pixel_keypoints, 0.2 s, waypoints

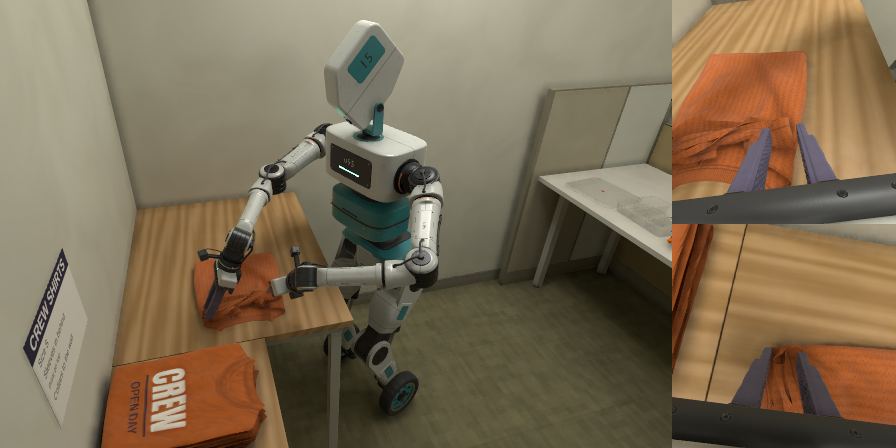R -384 260 1369, -43 83 36, -28 -51 81, 36. L -180 200 1432, -40 22 89, 87 -21 44, 35. Base. Camera 1771, 2 -85 -52

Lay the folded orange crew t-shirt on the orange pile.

R386577498 L456580502451586499434595496 B500500500
